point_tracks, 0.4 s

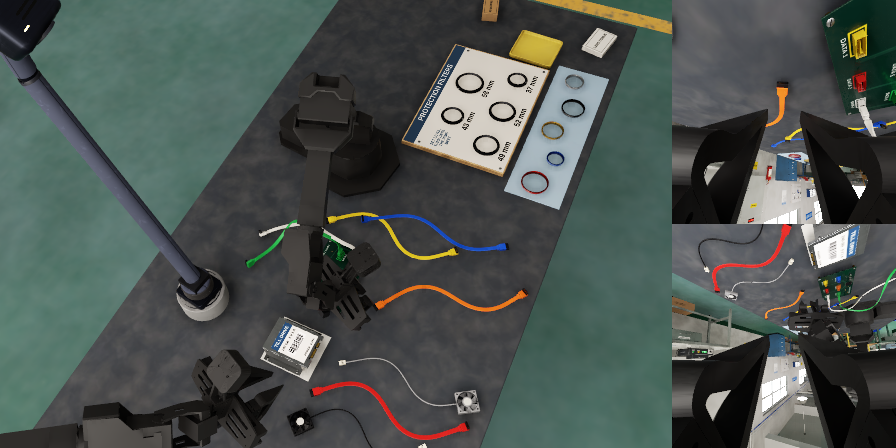R -100 249 1040, 67 -17 72, -64 -62 45, 26. L 60 143 1288, 57 17 81, -49 -72 50, 29. Camera 1234, -7 -53 -85
0: (210.5, 409.0, 0.954)
1: (280.5, 391.4, 1.030)
2: (263.0, 370.0, 1.051)
10: (330.3, 290.8, 1.191)
11: (359.0, 286.5, 1.300)
12: (372.0, 306.0, 1.276)

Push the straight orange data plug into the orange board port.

10: (332.2, 293.3, 1.204)
11: (360.7, 289.1, 1.313)
12: (373.4, 308.3, 1.288)
